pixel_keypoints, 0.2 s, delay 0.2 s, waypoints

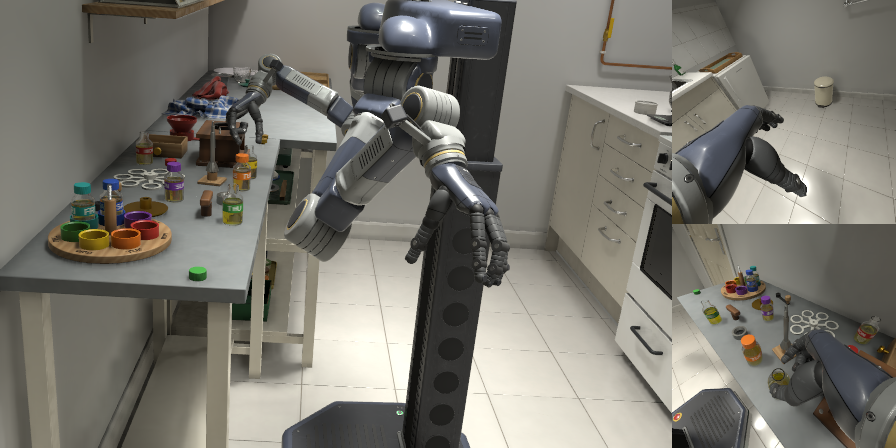R -229 -221 1889, 23 95 -21, -88 10 -47, 23, tips 15 20 125, 15 73 126, 6 43 74, -10 40 66, -21 39 60. L 146 53 953, -28 96 -3, -69 -17 70, 96, tips 15 12 123, 21 -106 124, 4 -106 125, -13 -107 122, -28 -104 102. Base. Camera 546, 7 -94 -34

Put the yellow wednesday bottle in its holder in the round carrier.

R403321502418383499407383503t500511500i500490500m500500500l500500500 L634430500576546500646574500 B500500500
